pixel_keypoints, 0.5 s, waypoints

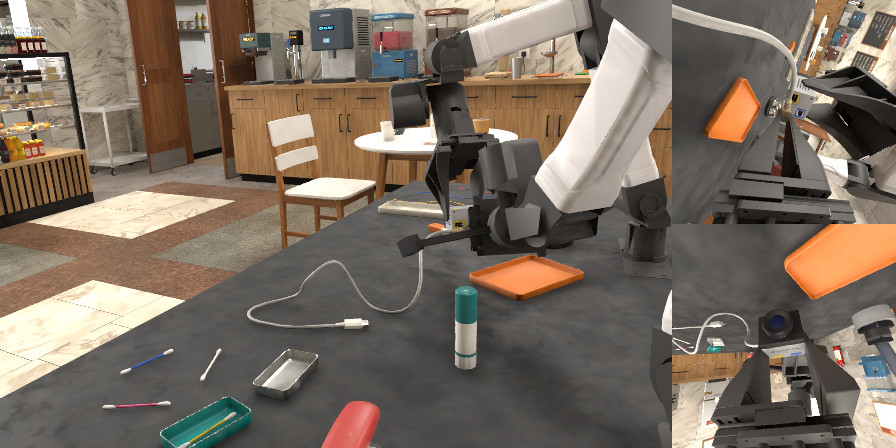R 195 -18 904, 9 92 -39, 100 -7 7, 44. L 199 9 853, 18 4 98, -6 -100 5, 9. Camera 365, -5 -96 -28

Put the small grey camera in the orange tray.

R611382502606483502641479501 L636501506631494505633514506
